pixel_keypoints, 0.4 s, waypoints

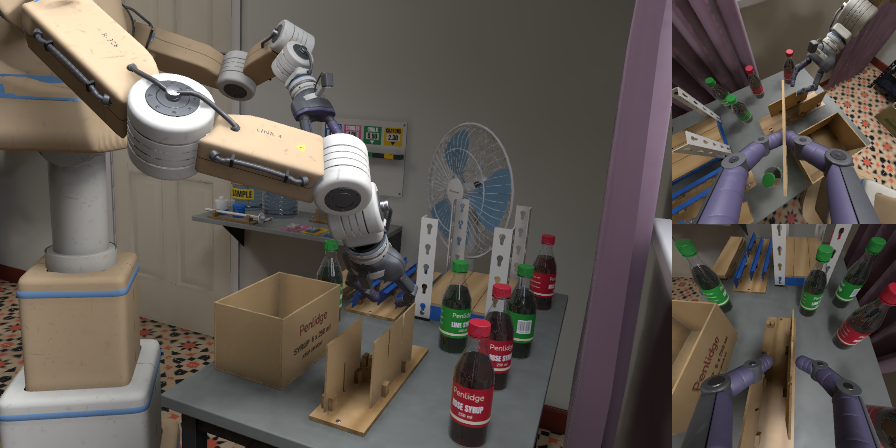R 81 118 891, 25 57 78, 91 14 -39, 26, tips 0 -21 146, 0 21 147. L -5 -127 1054, 36 86 -36, -81 9 -58, 0, tips 0 7 145, 0 -6 146. Base. Camera 471, 5 -97 -22

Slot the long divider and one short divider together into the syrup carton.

R542559503542615501572624497t500500500i500500500 L475325500t500478487i500534477 B500500500
